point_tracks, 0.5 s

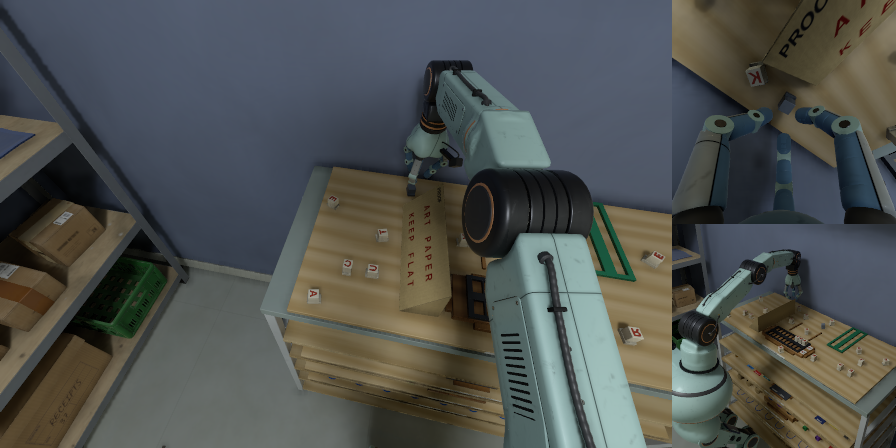R 210 -130 797, 0 56 83, -100 0 0, 31, tips 0 -24 147, 20 12 146, -21 12 147. Base. Camera 1489, 0 -62 -78
0: (428.5, 135.3, 0.697)
1: (426.8, 172.2, 0.797)
2: (406.9, 172.3, 0.797)
3: (0.000, -0.024, 0.147)
4: (0.020, 0.012, 0.146)
5: (-0.021, 0.012, 0.147)
base: (0.000, 0.000, 0.000)

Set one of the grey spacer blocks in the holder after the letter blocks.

0: (423.7, 148.7, 0.731)
1: (422.6, 182.5, 0.830)
2: (403.6, 182.4, 0.831)
5: (-0.020, 0.012, 0.147)
